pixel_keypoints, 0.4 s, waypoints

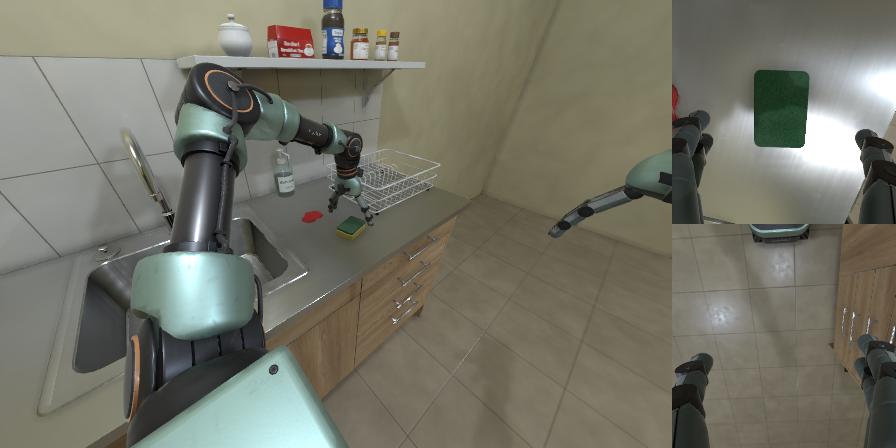R 436 38 342, 0 83 56, -62 -44 65, 126, tips 0 -75 146, 12 74 147, -12 74 147. L 47 -33 737, 10 74 66, 79 34 -50, 126, tips 0 75 145, 12 -74 147, -12 -74 147. Camera 472, 0 -82 -57

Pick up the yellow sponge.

R849425498857578499721504499 L511438503532495503496474503
